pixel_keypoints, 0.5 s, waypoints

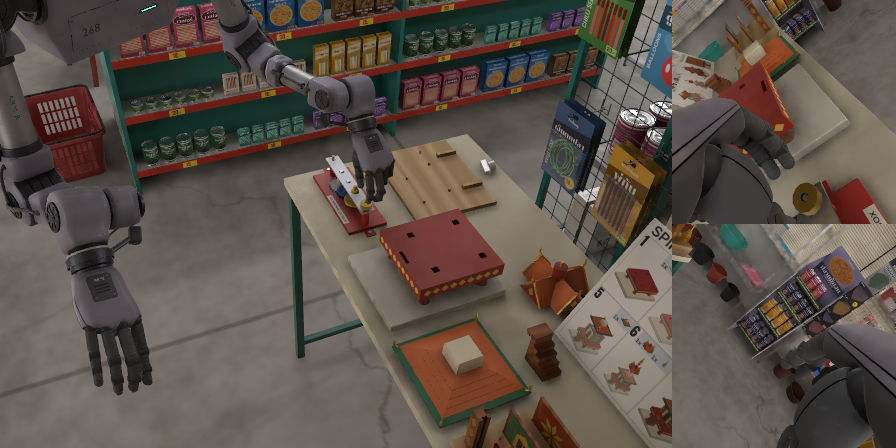R -309 197 965, -6 92 39, 62 34 -71, 96, tips 15 -12 123, 26 105 124, 5 106 125, -16 106 122, -40 102 103. L 69 -76 1513, 0 74 67, -41 -61 68, 41, tips 15 -19 124, 23 -75 125, 5 -75 125, -11 -40 66, -27 -38 59. Base. Camera 1065, 1 -74 -67

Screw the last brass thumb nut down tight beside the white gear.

R283592500 L534342566524394561539413565t500500500i500500500m500499500r500500500l500500500 B500500500
